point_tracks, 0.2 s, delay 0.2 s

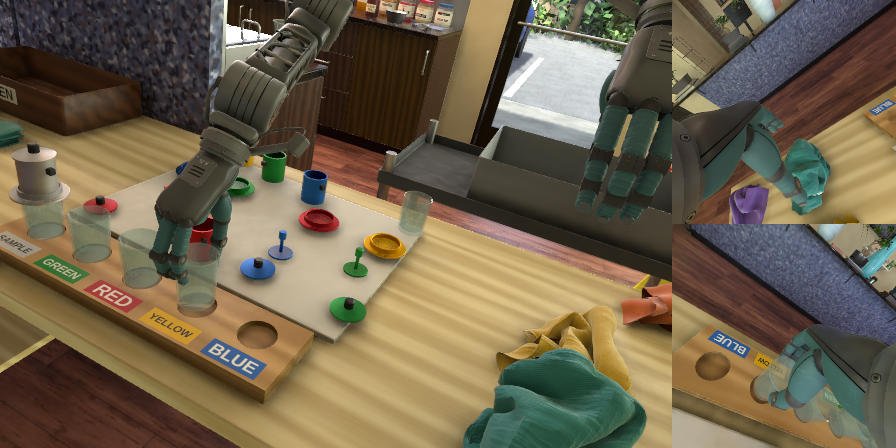R -180 49 627, -16 86 49, -51 35 -78, 48, tips 15 14 124, 24 77 125, 7 77 125, -10 42 56. L 241 -41 452, -15 86 49, 44 -38 81, 96, tips 15 12 123, 21 -106 124, 4 -106 125, -13 -107 122. Camera 471, 15 -86 -49
0: (197.3, 176.9, 0.568)
1: (213.9, 250.4, 0.653)
2: (175.0, 272.5, 0.600)
3: (0.015, 0.014, 0.124)
4: (0.024, 0.077, 0.125)
5: (0.007, 0.077, 0.125)
6: (-0.010, 0.042, 0.056)
10: (655.3, 44.7, 0.394)
11: (594.6, 161.4, 0.499)
12: (593.4, 200.3, 0.405)
13: (0.015, 0.012, 0.123)
14: (0.021, -0.106, 0.124)
15: (0.004, -0.106, 0.125)
16: (-0.013, -0.107, 0.122)

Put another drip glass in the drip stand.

0: (198.1, 182.2, 0.571)
1: (210.6, 256.9, 0.651)
2: (180.3, 274.4, 0.609)
3: (0.016, 0.028, 0.122)
4: (0.023, 0.069, 0.124)
5: (0.006, 0.069, 0.123)
